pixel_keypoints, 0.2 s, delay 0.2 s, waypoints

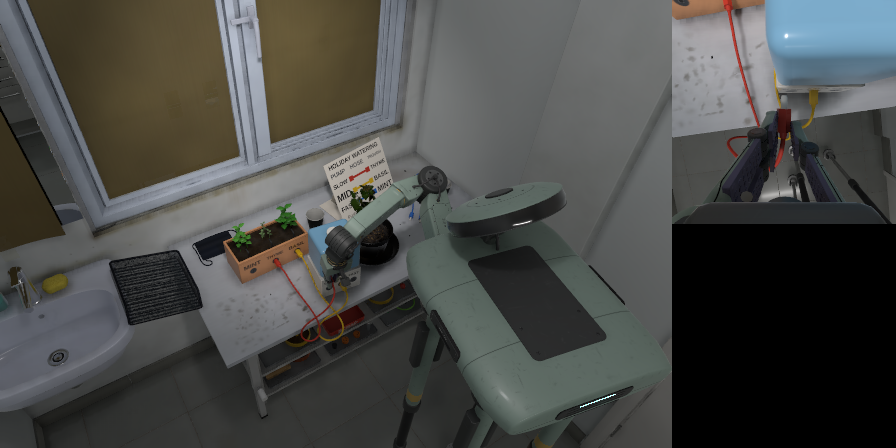R -13 177 1597, -11 52 85, 92 -27 28, 15. Base. Camera 1404, 0 -72 -70

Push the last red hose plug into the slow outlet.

R499555500492582502498579499 B495486496
